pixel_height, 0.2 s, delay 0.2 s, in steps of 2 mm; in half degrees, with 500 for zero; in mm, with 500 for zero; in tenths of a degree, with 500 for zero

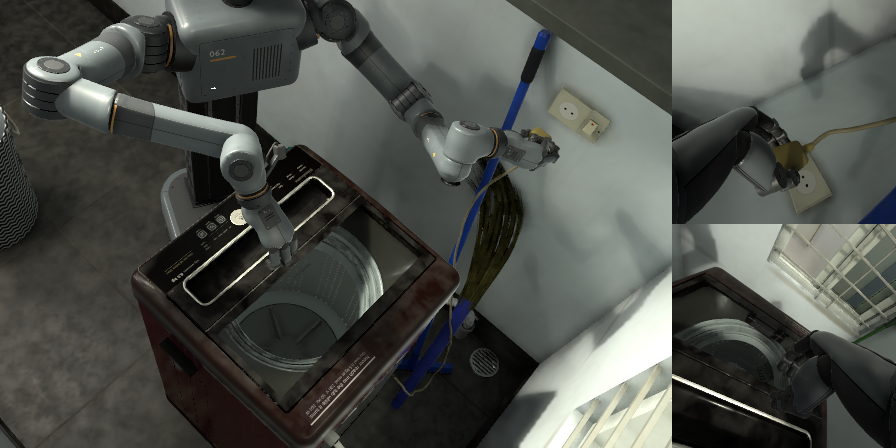R 40 1166 614, -5 100 6, 65 8 -76, 32, tips 17 23 123, 26 71 125, 6 71 124, -15 71 121. L 612 1112 887, 63 26 73, -75 -2 66, 37, tips 17 -19 123, 26 -71 125, 6 -74 125, -14 -43 56. Base. Camera 2262, 12 86 50, 99 -14 0

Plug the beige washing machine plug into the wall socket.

R273244548500500500501t500500500i500500500m500500500r500500500 L543135575501500500485t503468491i499518495m500515495r500500500 B500500500
